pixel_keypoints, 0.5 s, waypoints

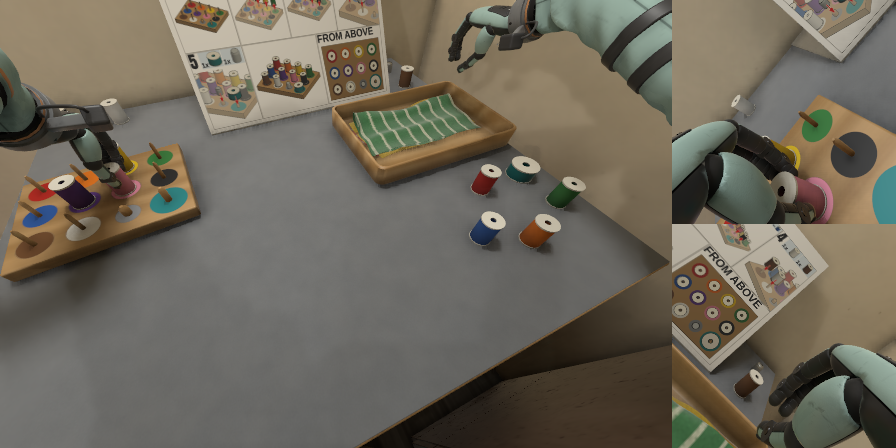R 235 -312 492, -14 28 95, -38 -90 21, 14, tips 13 26 104, 17 53 105, 4 53 105. L -327 -76 380, -3 62 79, 40 73 -56, 23, tips 13 -21 105, 18 -55 105, 4 -56 105. Base. Head 0 28. Camera 314, 0 -60 -80

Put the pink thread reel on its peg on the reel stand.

R669150501625266500616245500t500500500i500500500m500500500 L210299503278441493281407511t500507500i500492500m500492500 B500500500
